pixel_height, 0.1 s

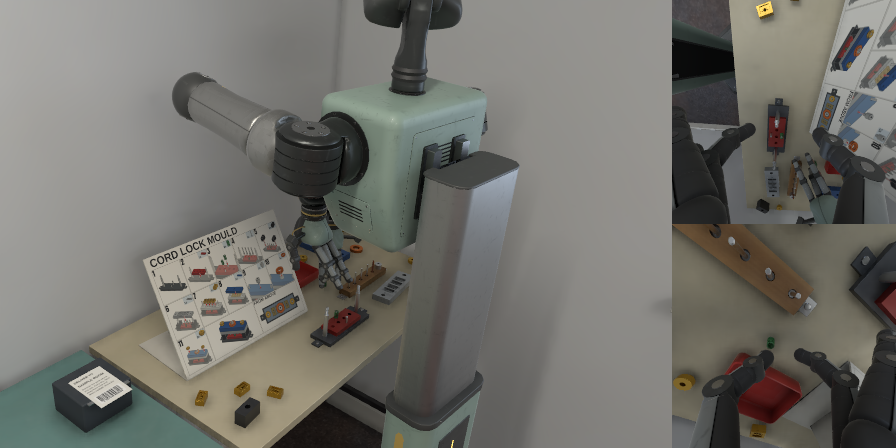R 47 956 1637, 0 100 -7, 8 -7 -99, 23, tips 0 -21 145, 23 99 132, 0 19 147, -23 99 132. L -2 785 1345, 0 100 0, -81 0 59, 66, tips 0 43 145, 23 -102 129, 0 -41 147, -23 -98 133. Base. Camera 1018, 3 44 90, 100 -8 0

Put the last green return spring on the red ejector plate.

R325270058501501499499t500500500i500502497m500500500r500502497 L309270233500500500501t500501500i500500500m500500500r500496496 B500500500
